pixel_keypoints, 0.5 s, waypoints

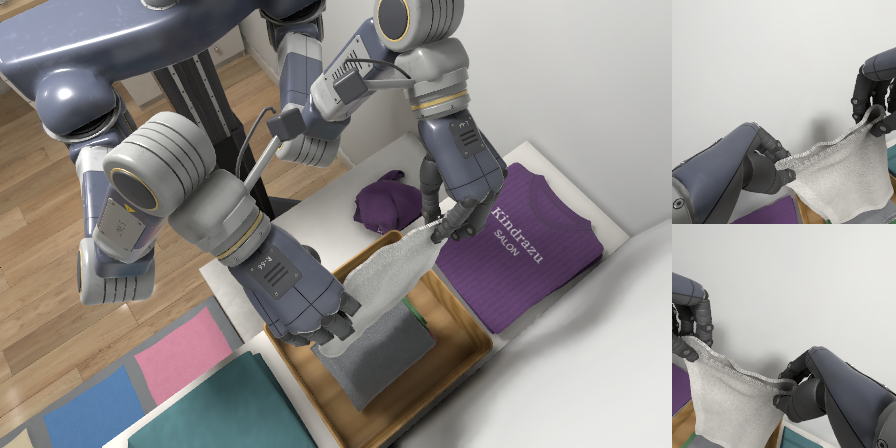R 7 88 460, 37 38 85, 58 62 -53, 3, tips 14 35 124, 22 54 125, 4 52 124, -13 49 122, -28 50 109. L 124 5 491, -4 67 74, -57 -63 53, 1, tips 16 -37 125, 23 -52 126, 4 -53 126, -13 -47 122, -28 -49 109. Base. Camera 1286, 0 -37 -93

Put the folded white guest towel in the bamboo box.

R429592612479608586487625594t503523491i499489495m500497499r500500500 L591411560571504558580518565t502474489i497514494m501508496r500500500 B500500500
